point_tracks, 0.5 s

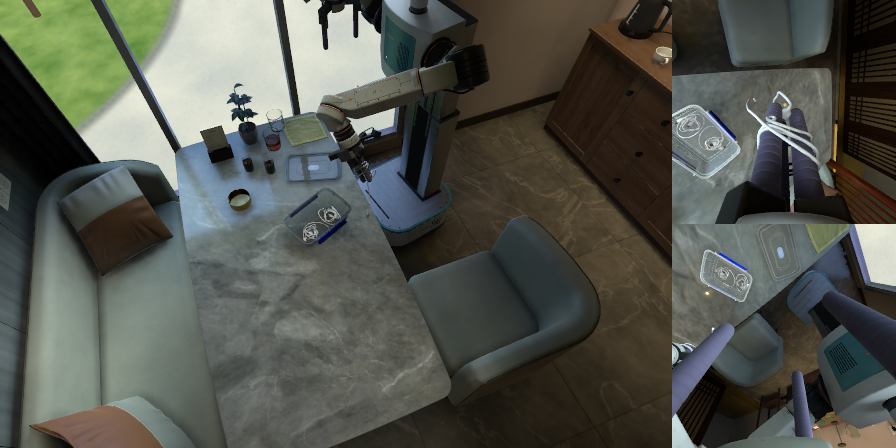R -1 -625 1338, 5 54 84, -51 -71 49, 116. L 101 -150 1312, 45 76 47, 35 33 -88, 12. Camera 2218, -5 -54 -84
0: (332.9, -2.3, 1.237)
1: (345.5, 44.5, 1.305)
2: (324.5, 24.7, 1.371)
10: (350.0, 145.5, 1.255)
11: (368.2, 178.0, 1.298)
12: (364.0, 175.7, 1.326)

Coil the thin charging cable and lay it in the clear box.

0: (332.9, -2.2, 1.237)
1: (345.5, 44.6, 1.304)
2: (324.6, 24.8, 1.371)
10: (346.8, 155.6, 1.272)
11: (371.6, 169.9, 1.350)
12: (364.9, 171.9, 1.366)
